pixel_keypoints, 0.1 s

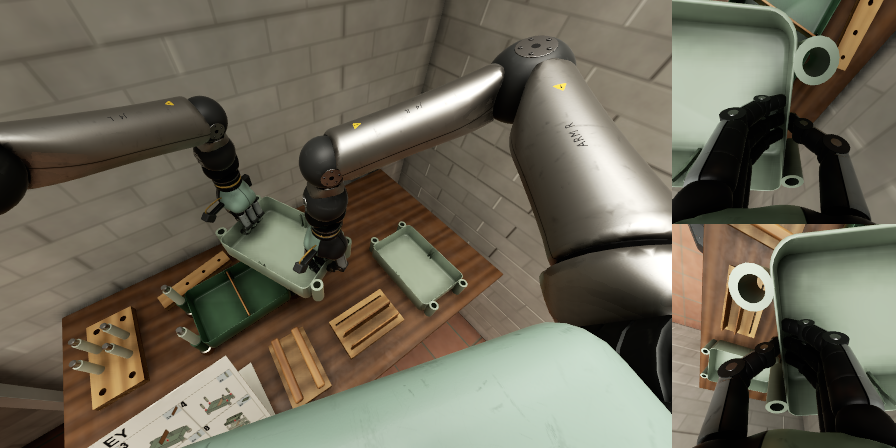R -22 99 627, -2 61 79, -86 -41 30, 0, tips 0 -8 144, 23 6 146, 0 6 146, -23 6 146. L -242 -3 705, 0 61 79, -87 -40 31, 0, tips 0 8 144, 23 -6 146, 0 -6 146, -23 -6 146. Base. Camera 830, 0 -61 -79

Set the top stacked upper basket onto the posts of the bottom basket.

R490517500495563500488557500t500537471i500480489m500475486r500476486 L397449499407494501414499498t500463470i500523487m500523487r500523487 B492522534
